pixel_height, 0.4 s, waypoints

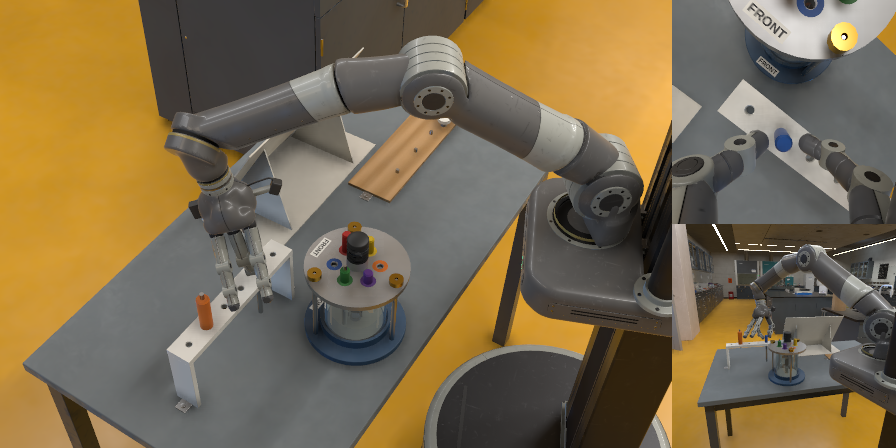R -148 1240 1095, 28 96 -6, 6 -8 -100, 30, tips 0 -28 176, 30 124 158, 0 26 178, -30 125 157. Base. Camera 1431, 0 73 69, 100 0 0

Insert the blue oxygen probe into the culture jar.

R253254191500500500498t500502500i500500500m500498500r500500500 B500500500
